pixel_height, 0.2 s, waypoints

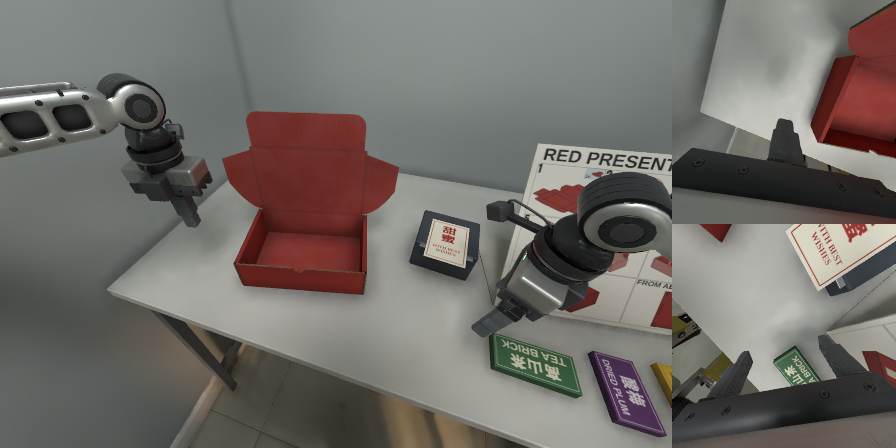R 246 370 208, -13 99 9, 69 3 73, 92. L -269 329 361, 0 100 0, 100 0 -8, 0. Base. Head 3 43. Camera 466, 0 69 73, 100 0 0

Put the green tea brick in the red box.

R569346081506454503500 L191219136501500500500 B500500500
